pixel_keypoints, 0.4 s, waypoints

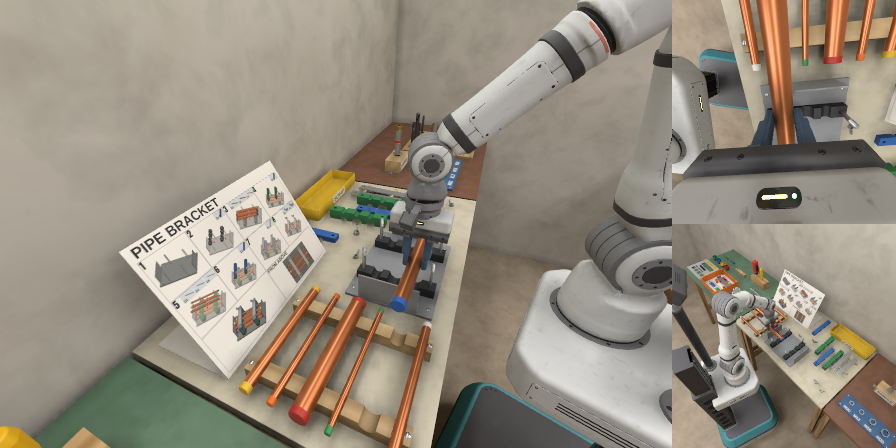R 165 76 638, 3 84 54, -90 -21 38, 27. Base. Camera 558, -4 -84 -54

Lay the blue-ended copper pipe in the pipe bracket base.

R594448629591519626582516609
